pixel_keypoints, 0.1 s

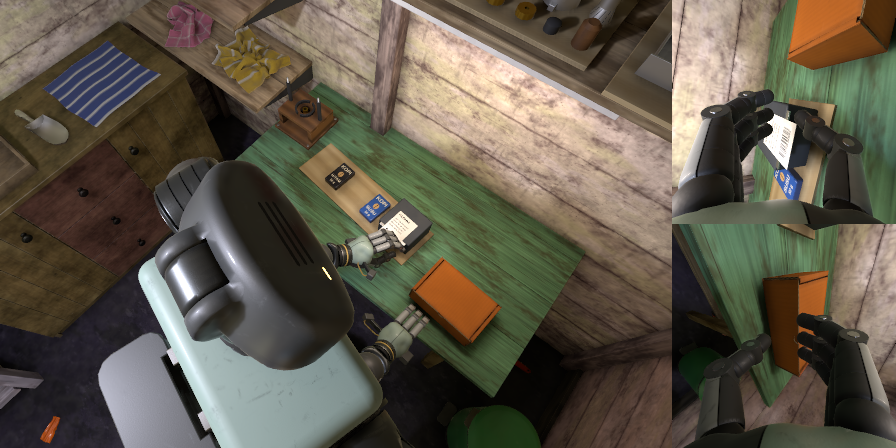R 204 260 1108, 58 -29 76, 39 -72 -58, 30, tips 0 -25 145, 23 23 147, 0 23 147, -23 23 147. L 163 72 1171, 90 -7 43, -24 74 63, 24, tips 0 22 144, 23 -20 146, 0 -20 146, -23 -20 146. Base. Camera 1212, -1 -42 -91

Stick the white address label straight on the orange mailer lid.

R553677500t500500500i500501501m500500500r500500500 L506540527541533523545523524t500495500i500502500m500503500r500502500 B500500500
